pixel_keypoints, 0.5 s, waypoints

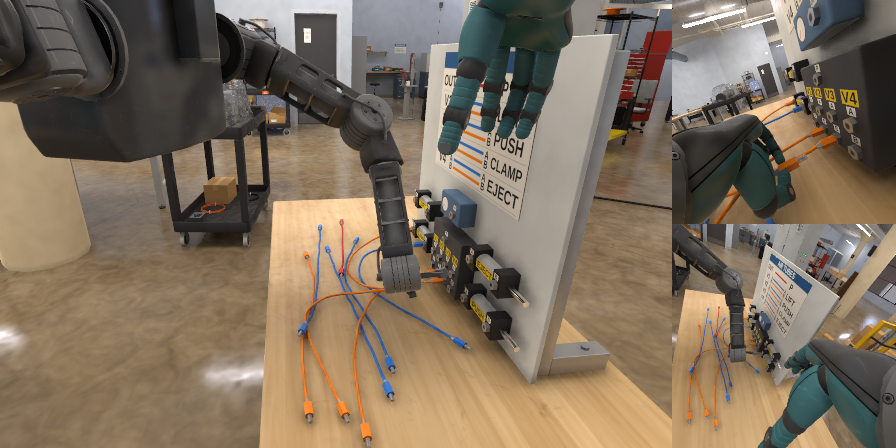R 123 -83 362, -15 87 47, 60 -30 74, 96, tips 15 -12 123, 21 106 124, 4 106 125, -13 107 122. L 183 158 1016, 28 68 67, 13 67 -73, 2, tips 18 -35 106, 18 -58 107, 7 -45 63, -10 -43 55. Base. Camera 575, 0 -92 -38

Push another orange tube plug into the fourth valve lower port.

R683133505612374501656347503t500500500 L580557510588605511586598506t503481487i504517488m500500500r500500500 B500500500
